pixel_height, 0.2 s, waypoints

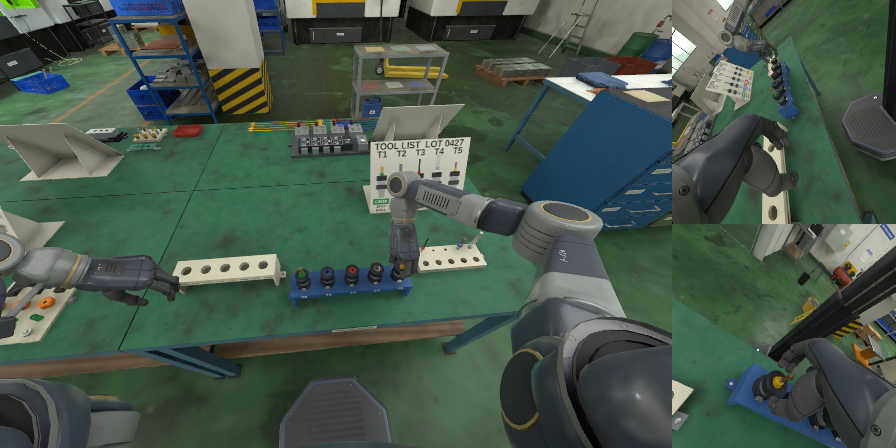R 199 584 340, 0 100 0, 5 0 -100, 46, tips 15 16 124, 24 77 125, 6 77 125, -10 41 64, -21 39 57. L -399 488 195, 0 100 0, -94 0 -34, 40, tips 15 -19 124, 24 -74 125, 7 -74 125, -10 -40 66, -21 -39 60. Base. Camera 743, 0 77 64, 100 0 0

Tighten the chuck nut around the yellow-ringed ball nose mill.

R401262156500467500500t500499500i500500500m500500500r500500501l500500502 L155297255500500500501t500500500i500500500m500500500r500500500l500500500 B500500500
